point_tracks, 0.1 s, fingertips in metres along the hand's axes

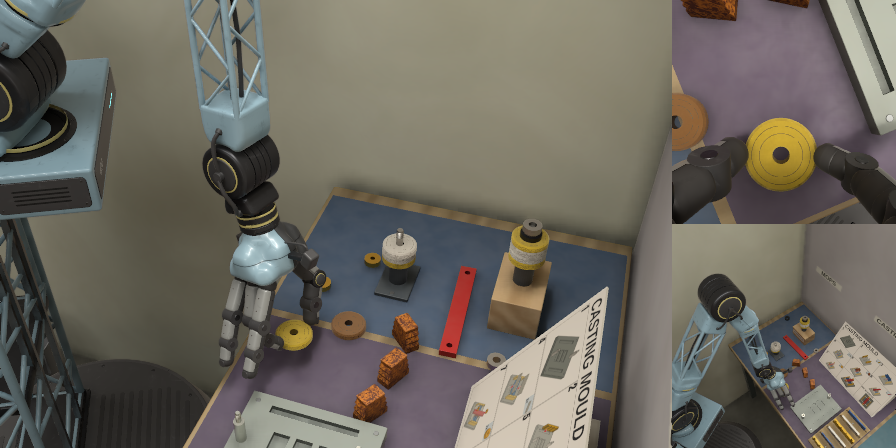R -69 158 1249, 23 88 41, -69 45 -56, 49, tips 0 -39 176, 30 109 170, 0 33 178, -30 107 170. Camera 1842, -1 -77 -64
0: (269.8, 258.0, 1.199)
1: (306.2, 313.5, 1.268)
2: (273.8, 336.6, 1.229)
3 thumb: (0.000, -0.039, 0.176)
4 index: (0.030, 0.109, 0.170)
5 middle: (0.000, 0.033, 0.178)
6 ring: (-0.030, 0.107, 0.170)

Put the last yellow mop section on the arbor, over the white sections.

0: (287.3, 229.5, 1.203)
1: (320.1, 285.4, 1.273)
2: (299.3, 305.3, 1.238)
3 thumb: (0.000, -0.026, 0.173)
5 middle: (0.000, 0.016, 0.173)
6 ring: (-0.030, 0.101, 0.174)
